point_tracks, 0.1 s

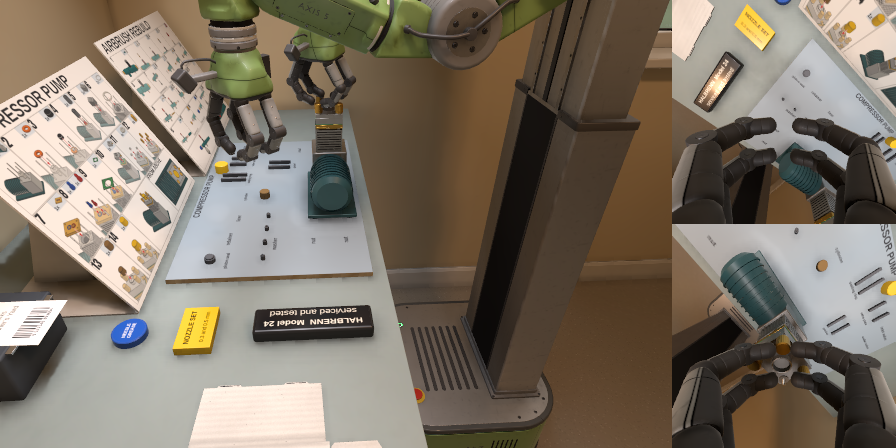R -26 -240 876, 6 77 63, -86 -28 42, 13, tips 18 -15 130, 18 14 131, -18 15 131, -18 -15 131. L -130 -103 653, 0 84 55, -69 -40 61, 15, tips 19 15 131, 18 -16 131, -18 -15 130, -18 15 130. Base. Camera 1278, 0 -84 -55
0: (316.4, 39.3, 0.800)
1: (329.1, 103.2, 0.869)
2: (314.8, 100.5, 0.883)
3: (0.018, -0.015, 0.130)
4: (0.018, 0.014, 0.131)
5: (-0.018, 0.015, 0.131)
6: (-0.018, -0.015, 0.131)
10: (236.7, 70.0, 0.587)
11: (240.4, 149.8, 0.663)
12: (253.7, 156.9, 0.642)
13: (0.019, 0.015, 0.131)
14: (0.018, -0.016, 0.131)
15: (-0.018, -0.015, 0.130)
16: (-0.018, 0.015, 0.130)
base: (0.000, 0.000, 0.000)

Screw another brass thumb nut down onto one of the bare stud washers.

0: (316.3, 39.7, 0.801)
1: (328.9, 103.3, 0.871)
2: (314.2, 100.9, 0.884)
3: (0.018, -0.015, 0.131)
5: (-0.018, 0.014, 0.131)
6: (-0.018, -0.014, 0.131)
10: (236.5, 70.0, 0.586)
11: (240.2, 149.8, 0.663)
12: (253.5, 157.0, 0.642)
